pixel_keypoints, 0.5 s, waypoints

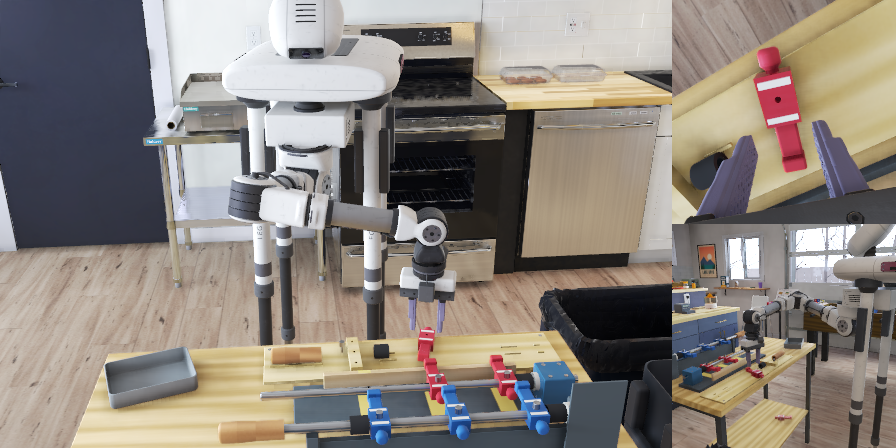R 190 211 1499, 1 92 39, 98 7 -19, 45. Base. Camera 1670, -2 -92 -39

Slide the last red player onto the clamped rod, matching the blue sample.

R590603513572676512603680512 B500500500
